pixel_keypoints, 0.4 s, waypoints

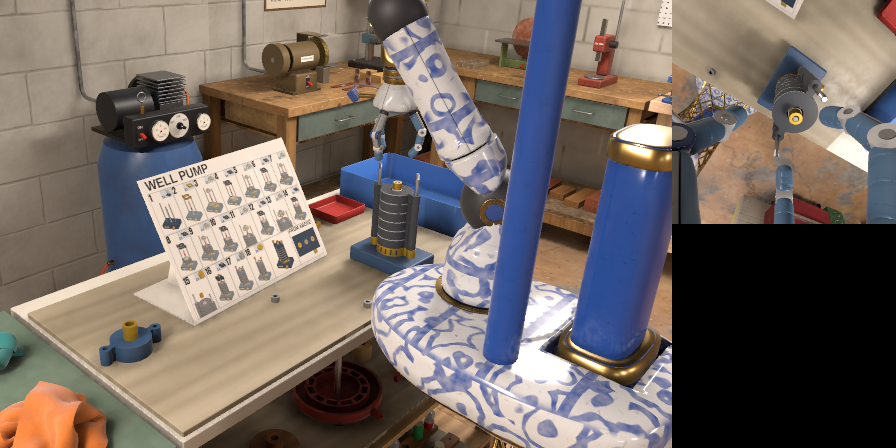R 121 -163 1488, -4 91 40, 62 -29 73, 74, tips 0 -46 146, 39 22 146, -39 23 146. Base. Camera 737, 4 -92 -40

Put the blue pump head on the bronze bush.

R498326435487424426503401448t500494500i507504500m493503500 B500500500
